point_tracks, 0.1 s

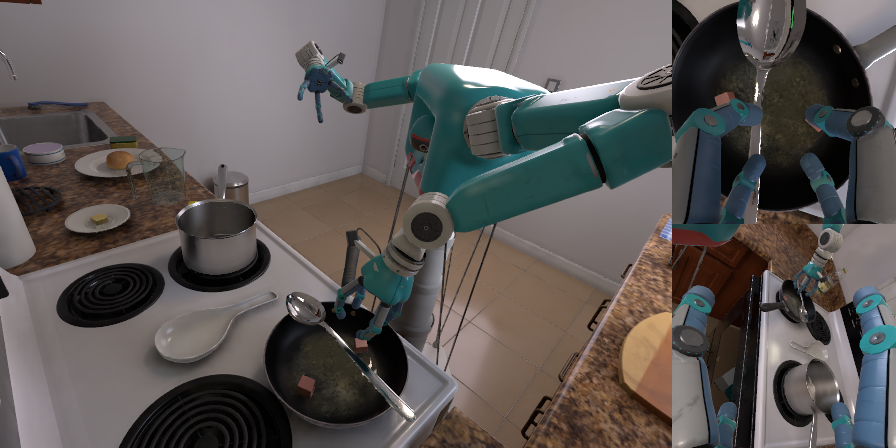R -30 -353 976, 25 81 -54, -94 7 -33, 126, tips 0 -73 123, 72 0 123, 0 72 123, -72 0 123. L 40 158 589, -44 77 47, -8 -55 83, 50, tips 0 32 123, 31 0 123, 0 -31 123, -29 0 123. Camera 551, 10 -85 -52
0: (315.2, 72.5, 1.040)
1: (348.6, 98.4, 1.000)
2: (299.0, 95.9, 0.952)
3: (0.000, -0.073, 0.123)
4: (0.072, 0.000, 0.123)
5: (0.000, 0.072, 0.123)
6: (-0.072, 0.000, 0.123)
10: (395.3, 265.9, 0.533)
11: (356.0, 301.2, 0.618)
12: (361.4, 333.0, 0.560)
13: (0.000, 0.032, 0.123)
14: (0.031, 0.000, 0.123)
15: (0.000, -0.031, 0.123)
16: (-0.029, 0.000, 0.123)

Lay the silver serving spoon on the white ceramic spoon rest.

10: (387.3, 262.0, 0.496)
11: (348.8, 293.5, 0.590)
12: (349.4, 328.4, 0.535)
15: (0.000, -0.032, 0.123)
16: (-0.032, 0.000, 0.123)
